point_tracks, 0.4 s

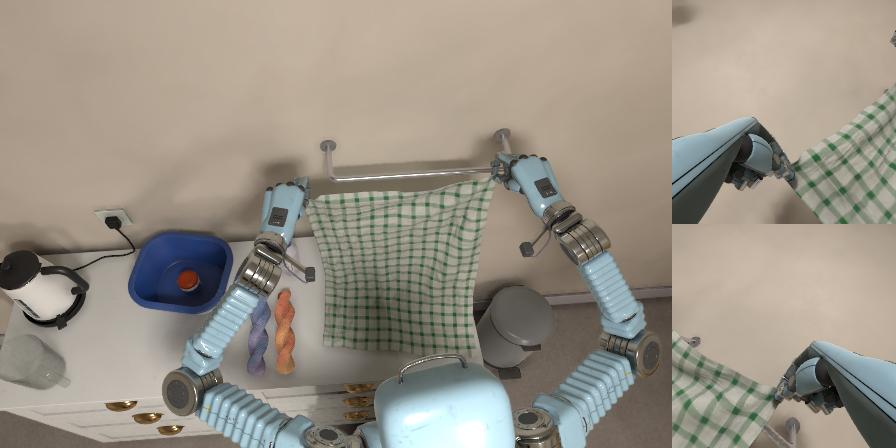R 357 -110 1090, -23 2 97, -30 -95 -5, 0, tips 19 83 125, 19 93 128, 6 69 79, -10 65 58, -22 62 51. L -70 -59 1106, 20 -1 98, -16 99 4, 0, tips 17 -79 126, 18 -94 128, 7 -71 80, -9 -65 57, -22 -62 51. Camera 2232, -2 -52 -86
0: (530.3, 166.0, 0.973)
1: (498.4, 177.4, 1.091)
2: (495.8, 168.8, 1.090)
3: (0.019, 0.083, 0.125)
4: (0.019, 0.093, 0.128)
5: (0.006, 0.069, 0.079)
6: (-0.010, 0.065, 0.058)
7: (-0.022, 0.062, 0.051)
10: (288.4, 193.7, 0.988)
11: (303.1, 200.9, 1.106)
12: (304.5, 192.1, 1.105)
13: (0.017, -0.079, 0.126)
14: (0.018, -0.094, 0.128)
15: (0.007, -0.071, 0.080)
16: (-0.009, -0.065, 0.057)
17: (-0.022, -0.062, 0.051)

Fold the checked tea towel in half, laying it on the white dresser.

0: (544.7, 183.5, 0.919)
1: (509.5, 193.6, 1.037)
2: (506.7, 184.2, 1.036)
3: (0.018, 0.102, 0.117)
4: (0.022, 0.070, 0.118)
5: (0.007, 0.068, 0.075)
7: (-0.021, 0.062, 0.051)
10: (286.2, 202.4, 0.925)
11: (302.0, 208.9, 1.044)
12: (303.5, 199.6, 1.043)
13: (0.018, -0.098, 0.119)
14: (0.022, -0.073, 0.119)
15: (0.007, -0.070, 0.076)
16: (-0.010, -0.065, 0.057)
17: (-0.021, -0.062, 0.051)
